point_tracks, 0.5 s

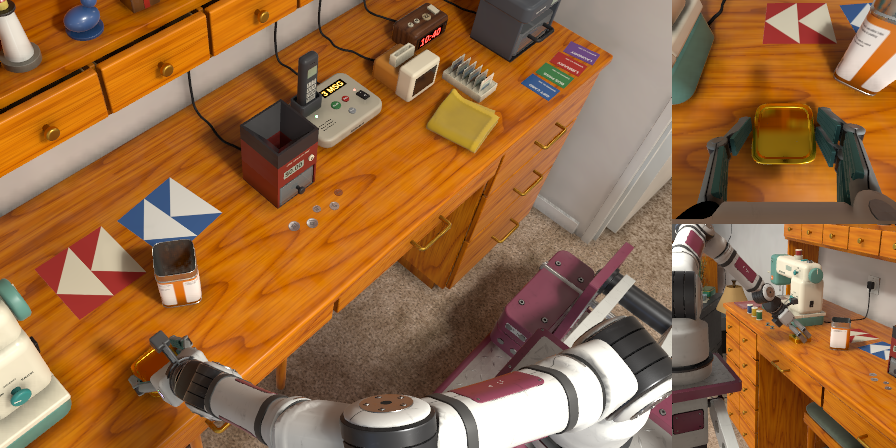R -309 244 1188, -55 2 84, 70 -55 46, 81. Camera 1915, 7 -58 -81
0: (181.8, 375.2, 1.088)
1: (133.0, 382.5, 1.165)
2: (180.3, 345.3, 1.212)

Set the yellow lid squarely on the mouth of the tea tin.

0: (187.0, 366.9, 1.081)
1: (138.5, 376.1, 1.157)
2: (179.5, 340.3, 1.201)
